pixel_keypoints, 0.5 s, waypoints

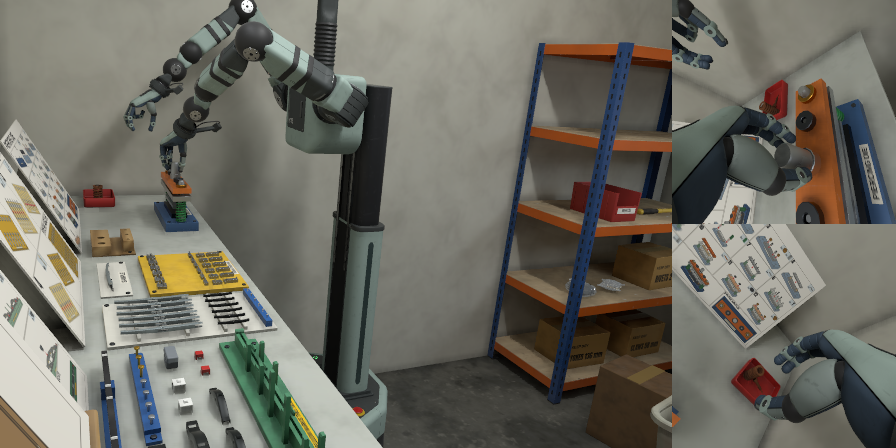R -587 -292 1731, -9 96 25, -90 3 -43, 38, tips 13 14 104, 20 65 106, 5 65 105, -8 34 56. L -468 -165 1663, -7 96 26, 84 20 -50, 30, tips 13 -18 105, 20 -60 105, 5 -60 105, -8 -34 53. Base. Camera 470, 8 -96 -26

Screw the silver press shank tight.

R306294501314355499298354502t500500500i500500500m500500500r500500500 L338352499345414512331414486t500500500i500500500m500500500r500500501 B500500500
